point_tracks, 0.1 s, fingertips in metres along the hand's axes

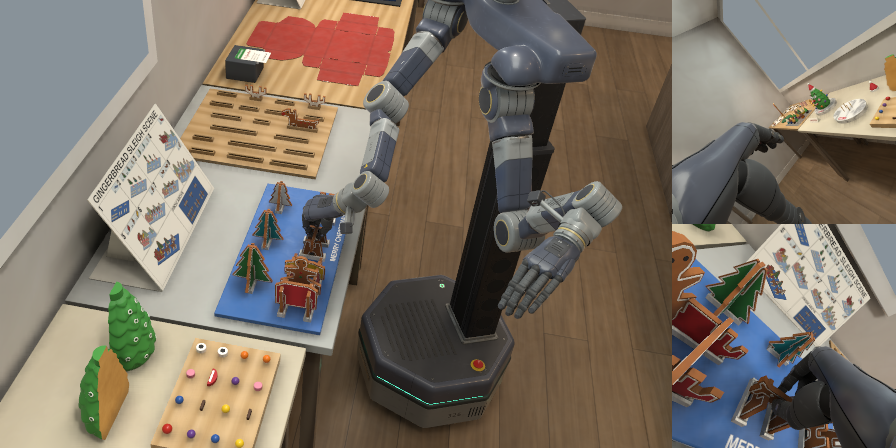R -54 25 1855, -10 61 79, -96 -27 8, 0, tips 15 37 125, 17 56 126, 7 44 68, -9 41 61, -21 40 55. L 335 142 1329, -38 88 30, 57 -3 82, 96, tips 15 12 123, 21 -106 124, 4 -106 125, -13 -107 122, -28 -104 102. Base. Camera 2128, 6 -75 -66
0: (318.0, 203.5, 1.761)
1: (317.7, 233.9, 1.855)
2: (310.3, 231.8, 1.856)
3 thumb: (0.015, 0.037, 0.125)
4 index: (0.017, 0.056, 0.126)
5 middle: (0.007, 0.044, 0.068)
6 ring: (-0.009, 0.041, 0.061)
7 little: (-0.021, 0.040, 0.055)
10: (547.5, 243.5, 1.293)
11: (528.2, 296.5, 1.376)
12: (505.2, 304.1, 1.281)
13 thumb: (0.015, 0.012, 0.123)
14 index: (0.021, -0.106, 0.124)
15 middle: (0.004, -0.106, 0.125)
16 ring: (-0.013, -0.107, 0.122)
17 little: (-0.028, -0.104, 0.102)
base: (0.000, 0.000, 0.000)

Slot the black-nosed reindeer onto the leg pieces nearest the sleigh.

0: (318.1, 207.2, 1.769)
1: (317.7, 237.3, 1.863)
2: (310.3, 235.2, 1.864)
3 thumb: (0.016, 0.040, 0.124)
4 index: (0.016, 0.052, 0.124)
6 ring: (-0.010, 0.041, 0.061)
10: (547.7, 243.8, 1.293)
11: (528.3, 296.7, 1.376)
12: (505.4, 304.3, 1.281)
